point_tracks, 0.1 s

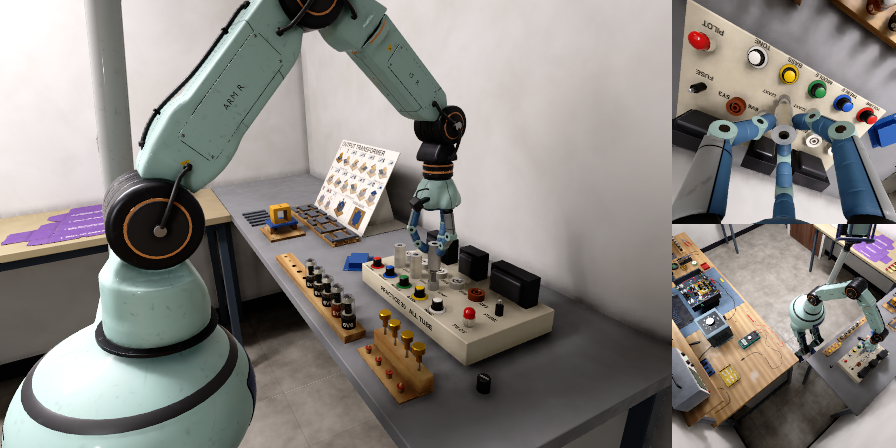R 209 48 850, 4 95 31, -37 -28 89, 21, tips 0 -19 146, 16 10 146, -16 9 146. Base. Camera 493, -5 -94 -33
0: (436.0, 190.5, 0.813)
1: (439.7, 249.1, 0.832)
2: (428.2, 242.7, 0.869)
3: (0.000, -0.019, 0.146)
4: (0.016, 0.010, 0.146)
5: (-0.016, 0.009, 0.146)
base: (0.000, 0.000, 0.000)

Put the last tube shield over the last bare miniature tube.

0: (435.7, 198.1, 0.818)
1: (437.2, 254.9, 0.844)
2: (430.0, 250.7, 0.867)
3: (0.000, -0.005, 0.139)
4: (-0.002, 0.000, 0.135)
5: (0.003, -0.002, 0.135)
